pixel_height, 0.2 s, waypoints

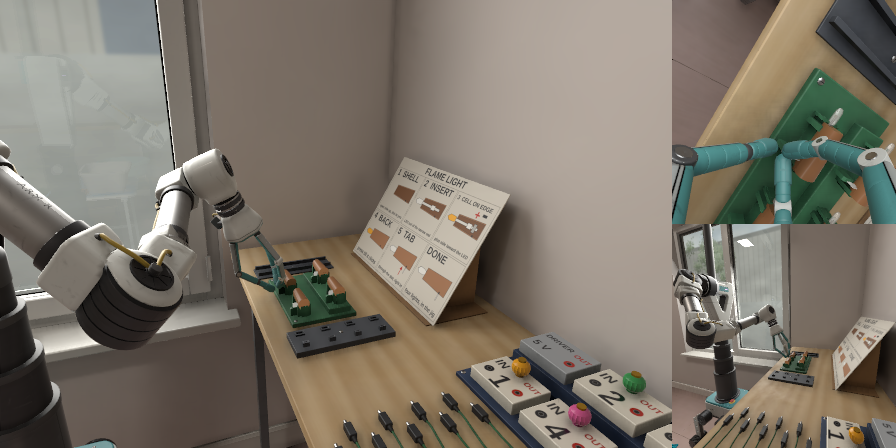R -131 454 902, 38 91 17, 83 -42 37, 3, tips 0 -13 200, 5 2 197, -5 2 198. Base. Camera 492, 0 33 95, 100 0 0

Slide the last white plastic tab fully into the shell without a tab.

R275283037500503500497t500500500i497500499m504500499 B500500500
